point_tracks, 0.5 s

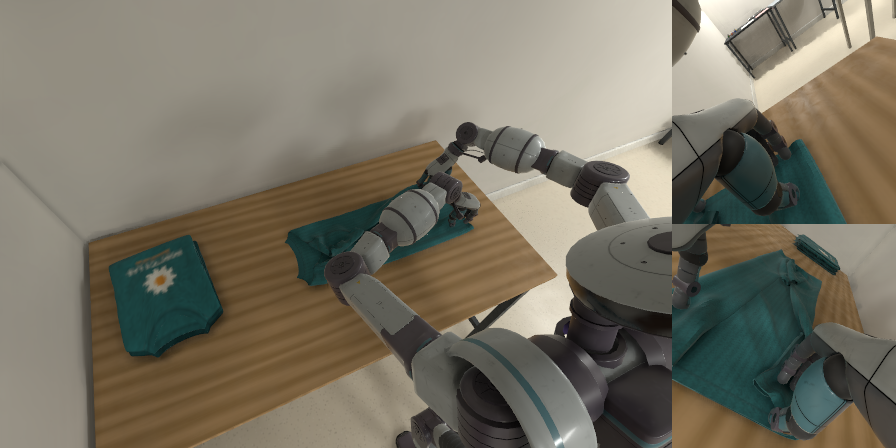R 397 -150 1434, -2 59 81, -92 31 -25, 36, tips 22 30 153, 30 86 155, 5 86 155. L 467 -12 1317, 0 58 81, -91 33 -23, 36, tips 22 -30 153, 30 -86 155, 6 -86 155. Base. Camera 1080, 3 -59 -81
0: (438.8, 165.6, 1.337)
1: (436.9, 184.7, 1.441)
2: (425.5, 188.6, 1.427)
3: (0.022, 0.030, 0.153)
4: (0.030, 0.086, 0.155)
5: (0.005, 0.086, 0.155)
10: (467.9, 199.7, 1.220)
11: (451.9, 222.2, 1.311)
12: (464.2, 217.3, 1.324)
13: (0.022, -0.030, 0.153)
14: (0.030, -0.086, 0.155)
15: (0.006, -0.086, 0.155)
base: (0.000, 0.000, 0.000)

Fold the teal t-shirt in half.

0: (439.6, 165.9, 1.340)
1: (436.9, 185.2, 1.444)
2: (425.3, 188.9, 1.428)
4: (0.031, 0.086, 0.155)
5: (0.006, 0.087, 0.155)
10: (467.7, 201.0, 1.226)
11: (451.4, 223.3, 1.317)
12: (463.6, 218.5, 1.331)
13: (0.022, -0.029, 0.153)
15: (0.005, -0.087, 0.155)
